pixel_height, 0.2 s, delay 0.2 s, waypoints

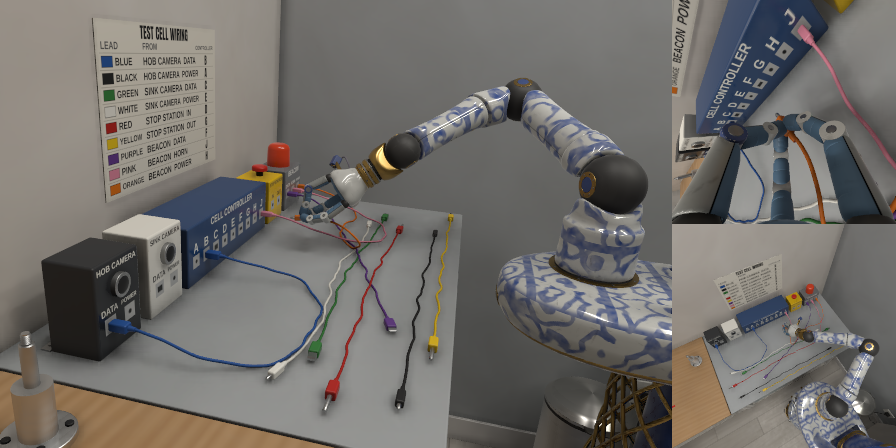R -45 352 1108, -80 60 -4, 60 80 3, 1, tips 0 -5 141, 11 1 144, -10 1 144. Base. Camera 433, 2 32 95, 100 -7 0

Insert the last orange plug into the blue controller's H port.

R288214064501531503526t500519486i467486472m533486472 B500500500
